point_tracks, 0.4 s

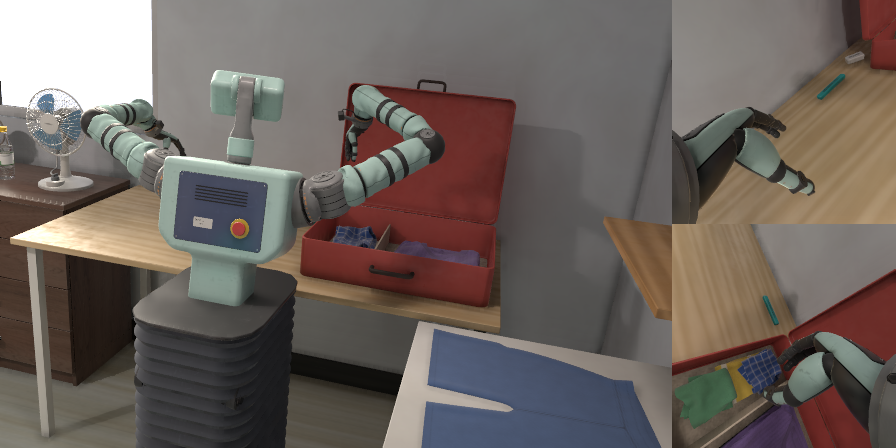R 50 -207 1924, -4 99 14, -22 -14 96, 35, tips 13 16 104, 18 63 105, 3 63 106. L -563 -225 2162, 20 97 16, -47 24 -85, 74, tips 12 4 105, 18 -83 106, 3 -83 105. Base. Camera 748, 8 -95 -31
0: (352.6, 117.6, 1.908)
1: (353.1, 157.0, 1.898)
2: (348.7, 156.3, 1.951)
3: (0.013, 0.016, 0.104)
4: (0.018, 0.063, 0.105)
5: (0.003, 0.063, 0.106)
10: (165.7, 124.8, 2.142)
11: (164.6, 160.8, 2.122)
12: (183.2, 156.8, 2.202)
13: (0.012, 0.004, 0.105)
14: (0.018, -0.083, 0.106)
15: (0.003, -0.083, 0.105)
base: (0.000, 0.000, 0.000)

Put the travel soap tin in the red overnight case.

0: (352.4, 117.6, 1.907)
1: (353.0, 157.0, 1.897)
2: (348.6, 156.3, 1.950)
10: (165.7, 124.7, 2.142)
11: (164.6, 160.8, 2.121)
12: (183.2, 156.7, 2.202)
13: (0.013, 0.004, 0.105)
base: (0.001, -0.001, -0.010)
